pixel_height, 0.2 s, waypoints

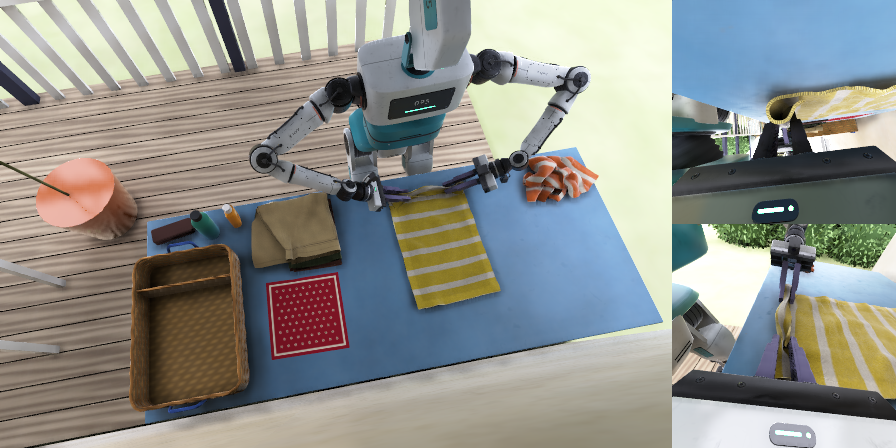R 226 1270 623, 87 48 15, 17 0 -99, 19. L 387 1271 654, -86 49 -14, 16 0 -99, 19. Base. Camera 1296, -3 93 37, 100 3 0

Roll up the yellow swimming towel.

R404194024500500501490 L446186025500500500491 B500500500
